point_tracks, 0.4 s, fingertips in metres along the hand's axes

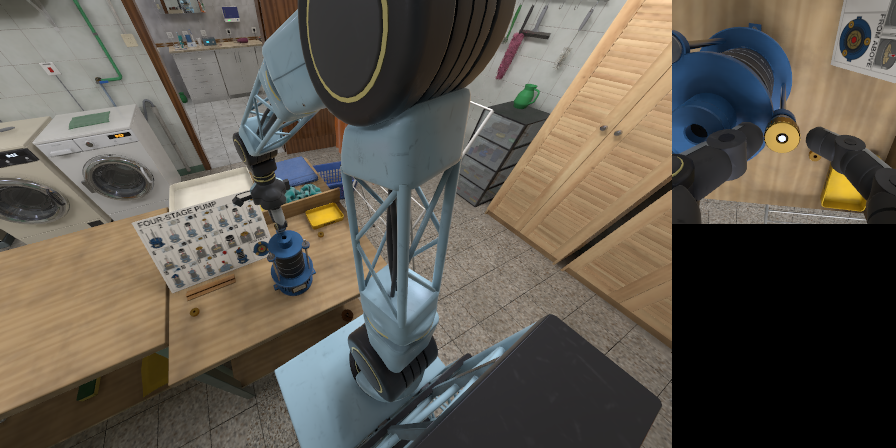R -198 -5 757, 0 68 73, -51 -63 59, 34, tips 0 -29 176, 30 124 158, 0 28 178, -30 124 157. Base. Camera 1631, 0 -68 -73
0: (268.6, 193.9, 0.670)
1: (279.3, 226.6, 0.741)
2: (273.6, 216.6, 0.773)
3 thumb: (0.000, -0.029, 0.176)
4 index: (0.030, 0.124, 0.158)
5 middle: (0.000, 0.028, 0.178)
6 ring: (-0.030, 0.124, 0.157)
base: (0.000, 0.000, 0.000)

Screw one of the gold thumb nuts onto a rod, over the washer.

0: (268.9, 194.3, 0.671)
1: (283.7, 223.7, 0.752)
2: (270.0, 220.0, 0.764)
3 thumb: (0.000, -0.027, 0.176)
5 middle: (0.000, 0.026, 0.178)
